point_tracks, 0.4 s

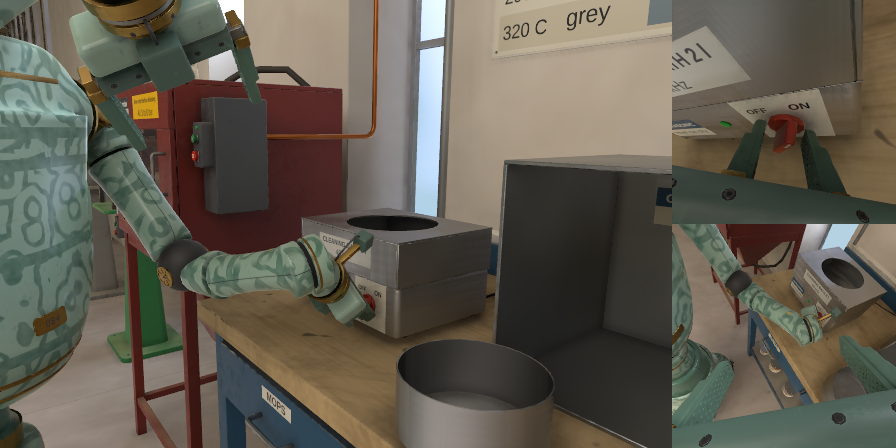R -139 -109 491, 8 46 89, 90 -41 13, 110. L 44 140 879, 42 39 82, 47 68 -57, 38. Camera 358, 0 -98 -18
0: (140.8, 8.2, 0.384)
1: (129.3, 136.7, 0.482)
2: (254.4, 85.9, 0.499)
10: (330.8, 283.1, 0.780)
11: (368.4, 316.1, 0.862)
12: (351.9, 290.9, 0.895)

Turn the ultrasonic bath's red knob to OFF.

0: (140.8, 8.1, 0.385)
1: (129.3, 136.6, 0.483)
2: (254.3, 85.8, 0.500)
10: (330.4, 282.6, 0.781)
11: (362.5, 307.2, 0.873)
12: (356.8, 298.4, 0.885)
